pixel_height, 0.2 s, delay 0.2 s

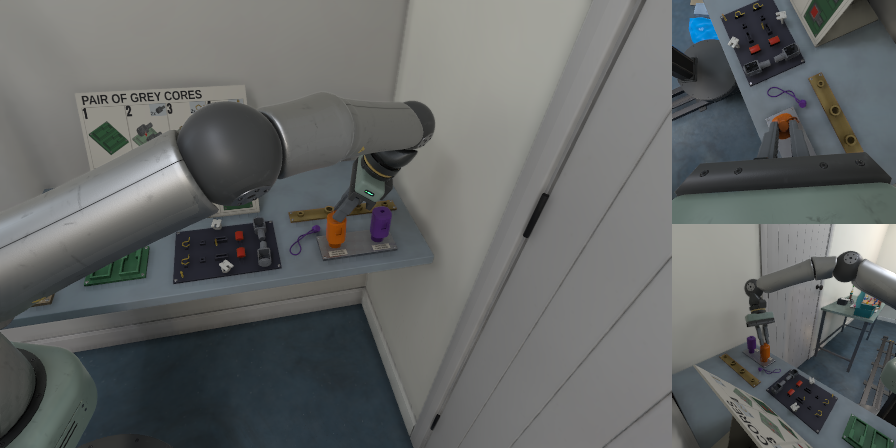R 35 515 623, -46 89 6, 11 -1 99, 15. Base. Camera 617, 3 66 75, 100 -5 0

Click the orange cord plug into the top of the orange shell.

R340212097499500499485 B500500500
